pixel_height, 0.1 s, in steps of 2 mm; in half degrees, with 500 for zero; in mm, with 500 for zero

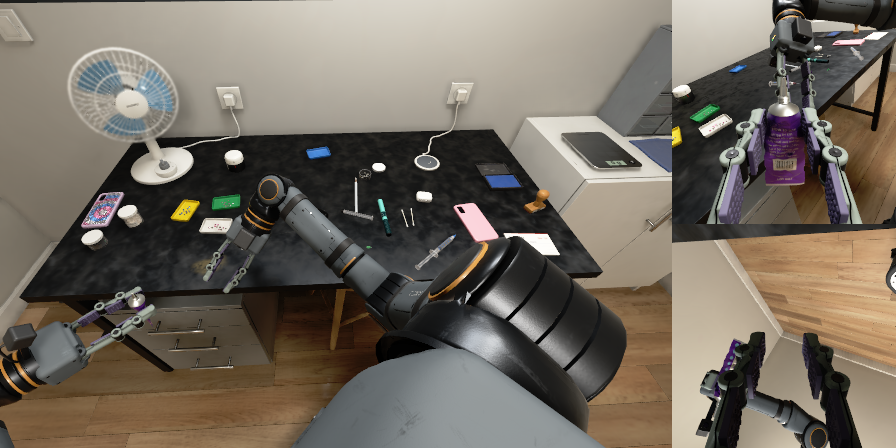R -250 556 342, -57 65 -50, 82 47 -31, 36. L -357 495 247, 66 15 73, 71 17 -68, 34. Camera 1415, 0 74 67, 100 0 0

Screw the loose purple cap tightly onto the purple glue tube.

R250267417537472503500 L136301455487498518496
